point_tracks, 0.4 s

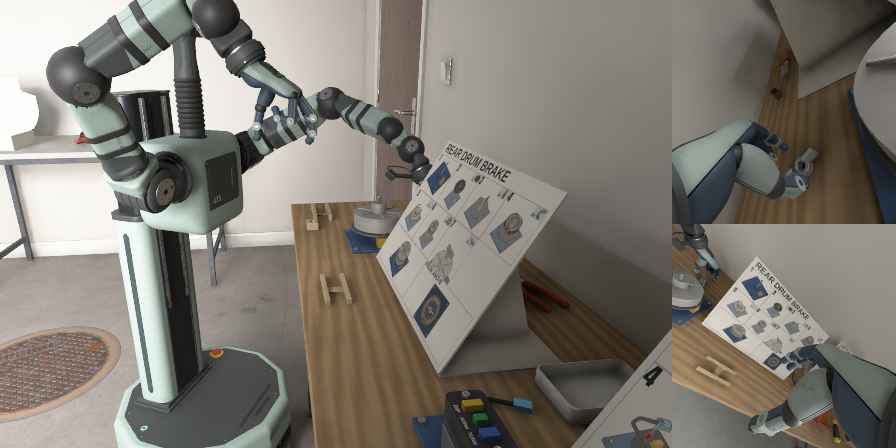R -86 -145 752, -2 94 34, 99 6 -13, 75, tips 13 -5 104, 20 83 105, 5 83 105, -9 34 56. L 252 -1 1171, 0 94 33, -71 -24 66, 26, tips 13 -13 105, 13 -66 105, 5 -37 62, -8 -34 55. Base. Camera 421, 0 -94 -33
0: (280.8, 56.8, 0.712)
1: (254.3, 133.5, 0.758)
2: (310.9, 135.8, 0.746)
3: (0.013, -0.005, 0.104)
4: (0.020, 0.083, 0.105)
5: (0.005, 0.083, 0.105)
6: (-0.009, 0.034, 0.056)
10: (437.6, 176.7, 1.131)
11: (426.5, 220.6, 1.186)
12: (441.7, 224.8, 1.155)
13: (0.013, -0.013, 0.105)
14: (0.013, -0.066, 0.105)
15: (0.005, -0.037, 0.062)
16: (-0.008, -0.034, 0.055)
base: (0.000, 0.000, 0.000)

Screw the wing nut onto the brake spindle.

0: (280.8, 56.8, 0.712)
1: (254.4, 133.5, 0.758)
2: (310.8, 135.8, 0.746)
6: (-0.009, 0.034, 0.055)
10: (437.2, 184.6, 1.137)
11: (426.8, 228.0, 1.191)
12: (440.6, 232.0, 1.163)
13: (0.013, -0.015, 0.104)
14: (0.013, -0.062, 0.105)
16: (-0.008, -0.034, 0.056)
